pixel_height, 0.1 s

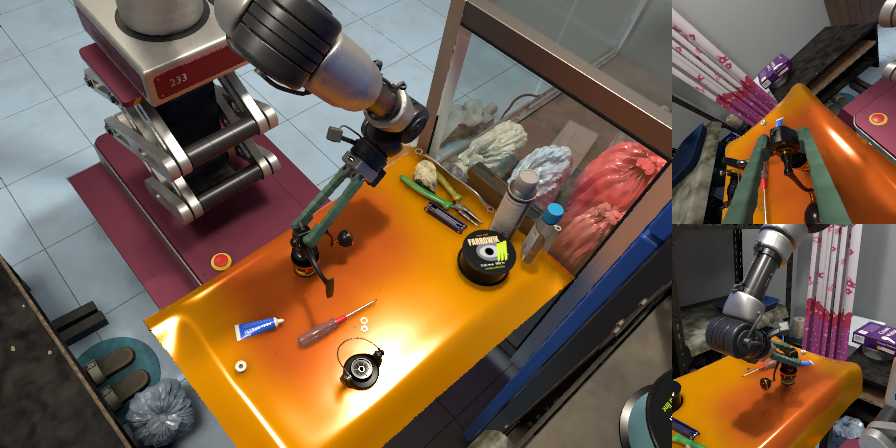R -19 788 543, -62 53 -58, -41 42 81, 41. Camera 909, 3 82 58, 100 -4 0

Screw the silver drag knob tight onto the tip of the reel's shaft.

R304229123500476500491
